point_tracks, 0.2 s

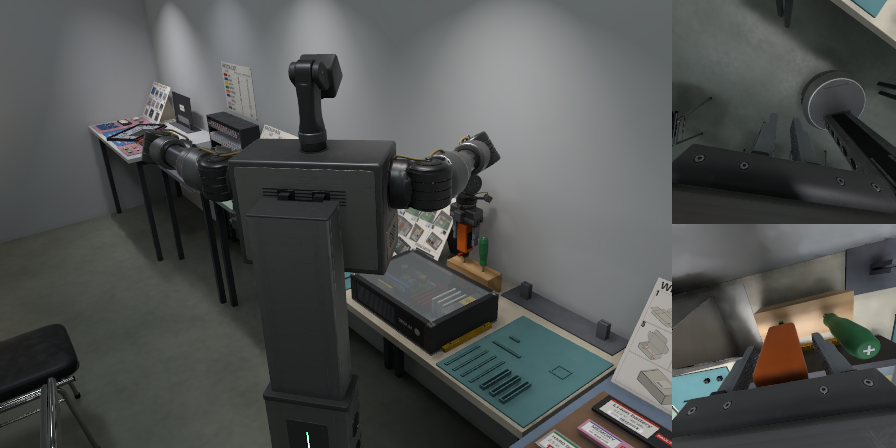R 448 50 1945, 7 91 42, 56 31 -76, 75. L -285 72 1855, 6 91 42, 74 24 -63, 20. Base. Camera 1054, -7 -91 -42
0: (465.5, 205.5, 1.895)
1: (454.4, 232.9, 1.982)
2: (474.8, 242.0, 1.909)
10: (243.6, 211.5, 1.805)
11: (252.4, 246.3, 1.843)
12: (244.6, 243.2, 1.868)
base: (0.000, 0.000, 0.000)

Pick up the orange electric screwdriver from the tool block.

0: (465.5, 205.7, 1.896)
1: (454.5, 233.1, 1.982)
2: (474.9, 242.2, 1.910)
10: (243.6, 211.5, 1.805)
11: (252.3, 246.4, 1.843)
12: (244.6, 243.2, 1.868)
